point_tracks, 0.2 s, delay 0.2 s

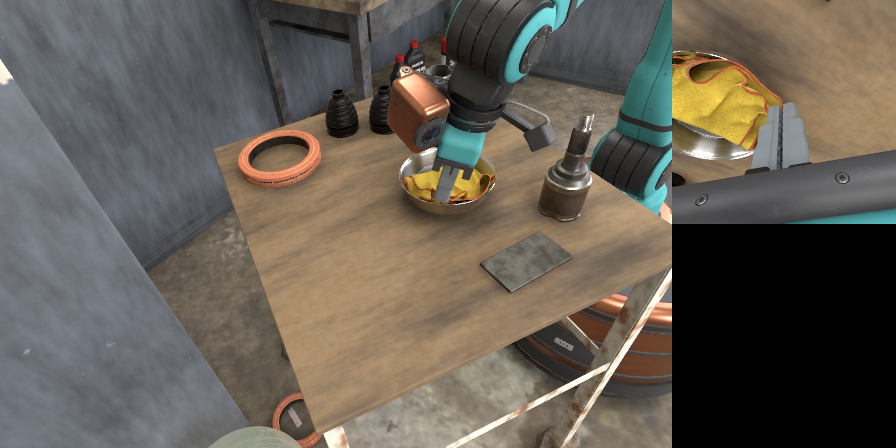R 152 -47 610, -7 67 74, -35 68 -64, 2. Camera 1297, -13 -71 -69
0: (467.6, 117.4, 0.521)
1: (444.1, 184.9, 0.617)
2: (441.2, 194.5, 0.603)

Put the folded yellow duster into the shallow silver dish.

0: (466.7, 116.7, 0.528)
1: (443.5, 183.8, 0.624)
2: (440.8, 192.7, 0.611)
